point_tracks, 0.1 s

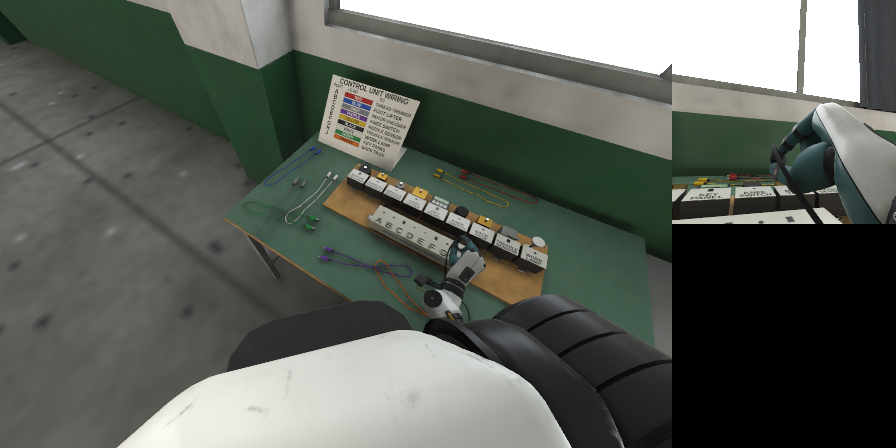R 383 53 691, 25 -59 77, 56 -56 -61, 2, tips 15 34 124, 16 58 126, 7 45 63, -10 43 56, -22 42 51. Base. Head -12 57. Camera 762, 0 -54 -84
0: (466.9, 269.2, 0.599)
1: (455.9, 242.0, 0.698)
2: (462.4, 238.2, 0.684)
3: (0.015, 0.034, 0.124)
4: (0.016, 0.058, 0.126)
5: (0.007, 0.045, 0.063)
6: (-0.010, 0.043, 0.056)
7: (-0.022, 0.042, 0.051)
base: (0.000, 0.000, 0.000)
head: (-0.215, 1.002)

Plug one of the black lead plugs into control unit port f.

0: (465.1, 265.0, 0.601)
1: (456.2, 239.4, 0.700)
2: (462.7, 236.8, 0.689)
3: (0.017, 0.047, 0.120)
4: (0.018, 0.047, 0.122)
